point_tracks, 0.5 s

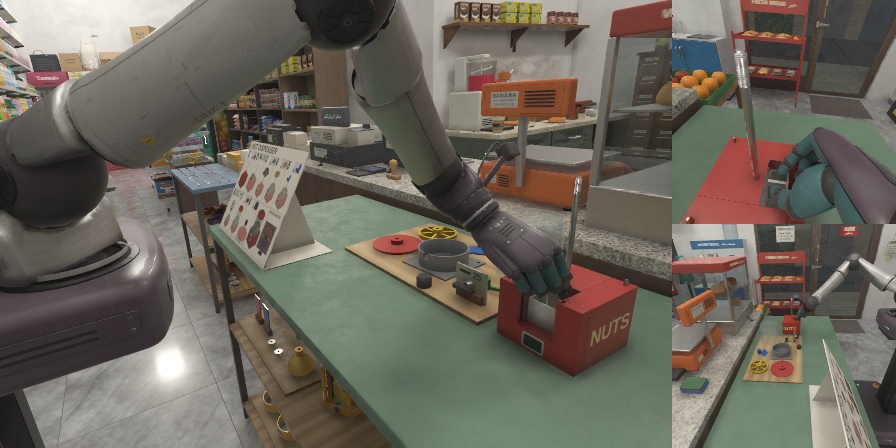R 315 89 575, 57 72 39, 30 26 -92, 6, tips 15 32 124, 16 62 126, 6 44 70, -10 41 64, -22 40 58. Base. Camera 391, -7 -95 -31
0: (519.1, 225.0, 0.528)
1: (544.1, 280.8, 0.587)
2: (558.1, 287.8, 0.563)
3: (0.015, 0.032, 0.124)
4: (0.016, 0.062, 0.126)
5: (0.006, 0.044, 0.070)
6: (-0.010, 0.041, 0.064)
7: (-0.022, 0.040, 0.058)
base: (0.000, 0.000, 0.000)

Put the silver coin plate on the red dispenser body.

0: (453.7, 204.7, 0.552)
1: (478.8, 248.0, 0.634)
2: (508.3, 260.9, 0.580)
3: (0.015, 0.008, 0.124)
4: (0.015, 0.085, 0.126)
5: (0.006, 0.044, 0.074)
6: (-0.010, 0.041, 0.066)
7: (-0.022, 0.039, 0.059)
